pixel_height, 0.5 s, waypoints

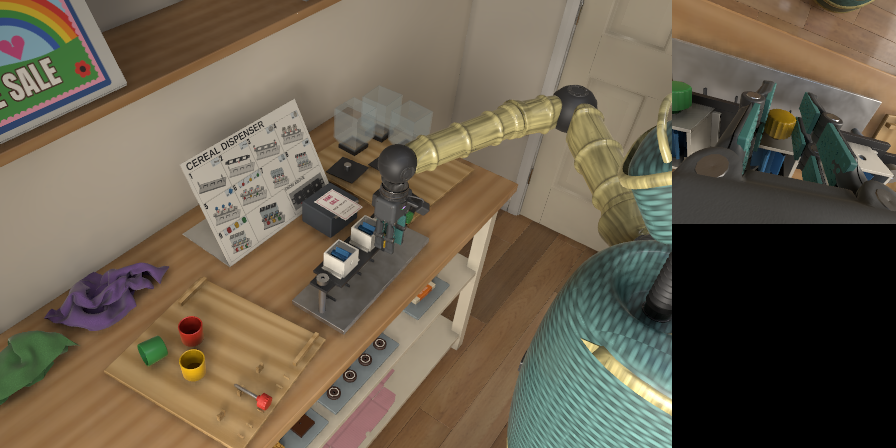R 164 1072 1125, 1 100 0, -59 0 -80, 30. Base. Camera 1229, 2 67 74, 100 -3 0

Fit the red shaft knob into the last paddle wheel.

R388237161500500500514 B500500500
